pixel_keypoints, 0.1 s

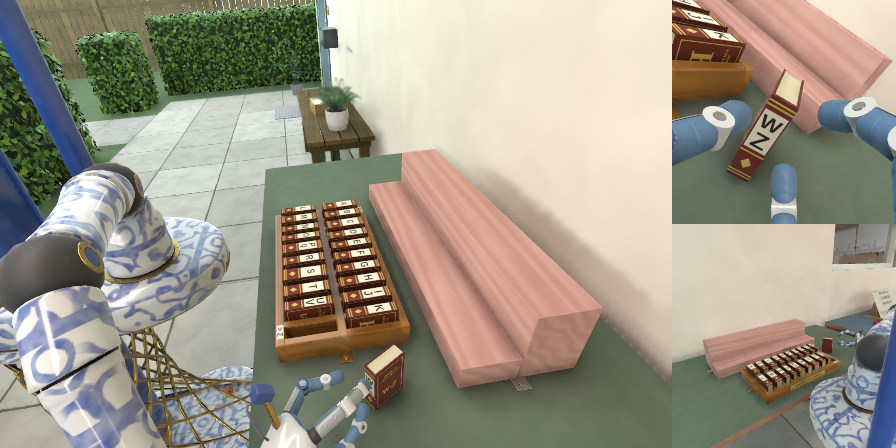R 24 245 508, 70 -37 60, 71 35 -61, 47, tips 0 -31 147, 28 16 147, -27 16 147. Base. Camera 1430, -7 -84 -55

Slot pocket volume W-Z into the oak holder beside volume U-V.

R456837522505725516538771515t500500500i500500500m501500500 B500500500
